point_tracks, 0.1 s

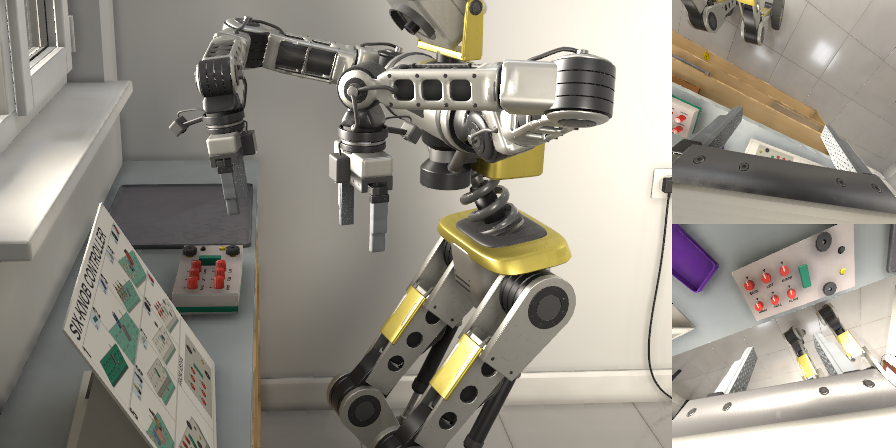R -166 -42 1713, 13 94 31, 7 -32 95, 80. L 36 8 1457, -1 94 33, 34 31 -89, 110. Base. Camera 710, 1 -94 -33
0: (225.1, 129.4, 1.676)
1: (231.9, 207.3, 1.666)
2: (241.3, 189.8, 1.760)
10: (361.9, 147.4, 1.418)
11: (377.6, 243.2, 1.400)
12: (344.4, 214.5, 1.515)
base: (0.000, 0.000, 0.000)

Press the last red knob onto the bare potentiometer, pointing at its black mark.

0: (242.3, 110.6, 1.682)
1: (239.5, 188.5, 1.674)
2: (248.4, 171.8, 1.768)
10: (361.9, 147.6, 1.418)
11: (377.6, 243.4, 1.400)
12: (344.4, 214.7, 1.515)
